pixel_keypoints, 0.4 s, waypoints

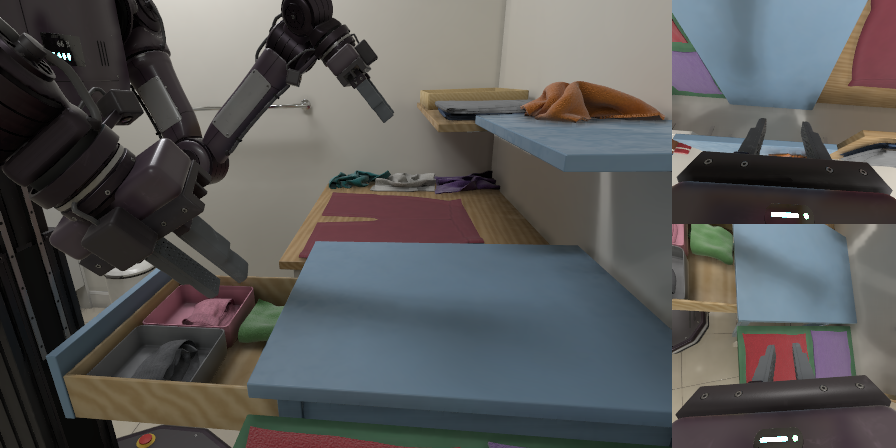R -105 46 370, 54 60 59, 84 -46 -29, 24. L 85 -193 700, 63 75 17, 15 -33 93, 50. Base. Camera 510, -4 -94 -33

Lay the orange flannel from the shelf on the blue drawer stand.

R271446500367588501403557501 L568195463615278458619278454 B500500500
